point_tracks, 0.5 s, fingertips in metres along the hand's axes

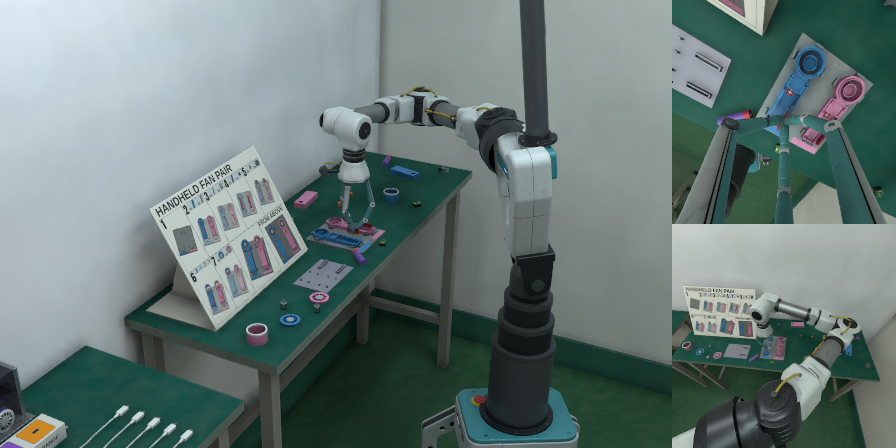R 48 9 2345, 0 90 44, 45 -39 80, 0, tips 0 -7 200, 4 3 200, -5 4 199. Base. Camera 1097, 0 -90 -44
0: (352.7, 186.6, 2.292)
1: (350.7, 227.8, 2.337)
2: (353.9, 225.0, 2.353)
3 thumb: (0.000, -0.007, 0.200)
4 index: (0.004, 0.003, 0.200)
5 middle: (-0.005, 0.004, 0.199)
base: (0.000, 0.000, 0.000)

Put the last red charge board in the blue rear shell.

0: (352.9, 189.0, 2.299)
1: (350.4, 230.3, 2.342)
2: (354.6, 226.8, 2.362)
3 thumb: (0.000, 0.005, 0.196)
4 index: (-0.010, -0.007, 0.193)
5 middle: (0.008, -0.004, 0.193)
